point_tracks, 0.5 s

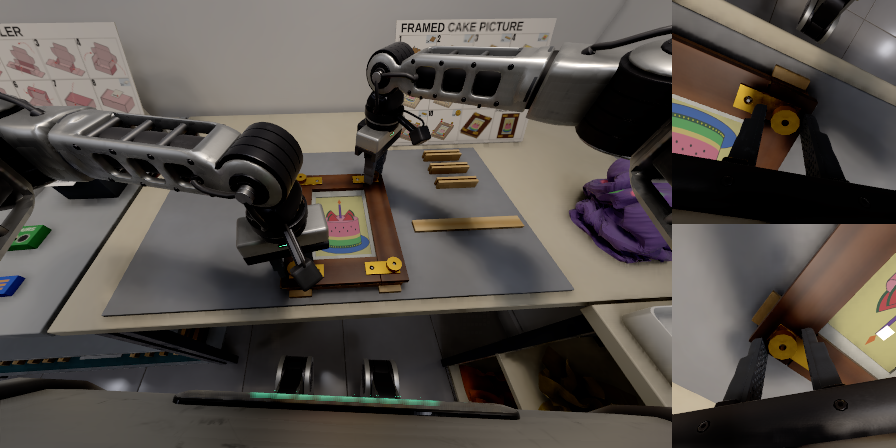R 87 -118 520, 0 61 79, -58 64 -50, 35. L -69 71 377, -1 60 80, -97 19 -15, 34. Base. Head 2 53. Camera 408, 0 -60 -80
0: (380.9, 122.3, 0.425)
1: (378.3, 166.2, 0.533)
2: (366.6, 178.8, 0.506)
10: (280.6, 222.2, 0.281)
11: (277.9, 269.0, 0.373)
12: (309.7, 262.0, 0.381)
base: (0.000, 0.000, 0.000)
head: (0.036, 0.925)

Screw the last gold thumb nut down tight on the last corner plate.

0: (381.0, 122.8, 0.425)
1: (367.0, 165.7, 0.535)
2: (378.6, 179.9, 0.505)
10: (280.5, 223.1, 0.281)
11: (290.1, 261.9, 0.381)
12: (297.8, 269.5, 0.373)
head: (0.035, 0.923)
